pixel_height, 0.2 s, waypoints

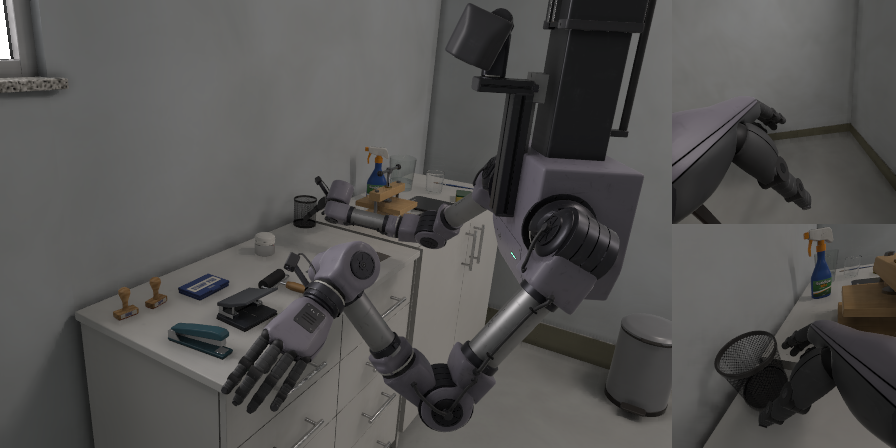R -42 601 1824, -63 69 35, 49 0 87, 94, tips 15 -7 124, 26 103 125, 5 101 126, -16 101 122, -38 95 107. L -96 472 669, -51 85 -13, 25 28 93, 96, tips 15 12 123, 26 -105 124, 5 -106 125, -16 -106 122, -40 -102 103. Base. Camera 651, 2 33 94, 100 -5 0

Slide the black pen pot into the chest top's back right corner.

R321209072500500500502t500495498i501503499m500505500r499506500l498507497 L251377179 B500500500
